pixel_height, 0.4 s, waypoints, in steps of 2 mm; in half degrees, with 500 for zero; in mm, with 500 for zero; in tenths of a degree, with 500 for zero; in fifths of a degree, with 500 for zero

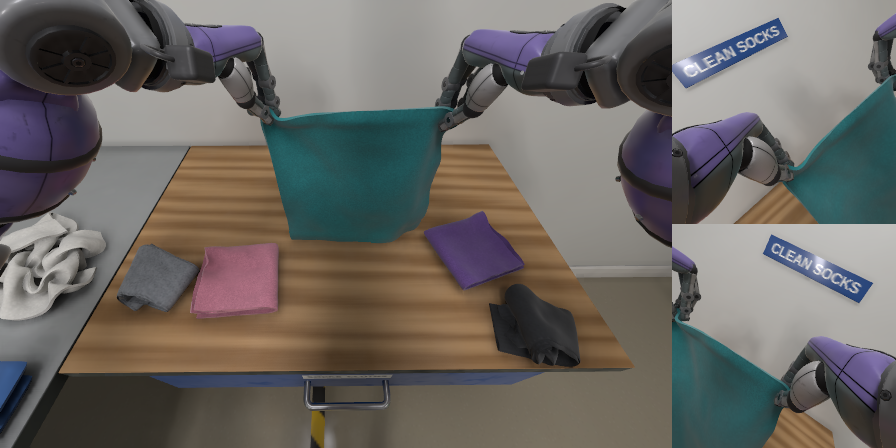R 141 176 331, -20 91 35, -16 -39 91, 0, tips 14 39 125, 18 53 126, 4 52 126, -12 47 121. L -91 177 348, 20 92 33, -28 38 -88, 0, tips 14 -40 125, 21 -52 126, 5 -49 124, -13 -47 121. Base. Head 0 50. Camera 1255, 0 77 64, 100 0 0

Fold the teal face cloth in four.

R433134521502507497500t504528487i502482492m501491495r500500500 L275128521502494502500t504471486i498520491m500506497r500500500 B500500500 E500499
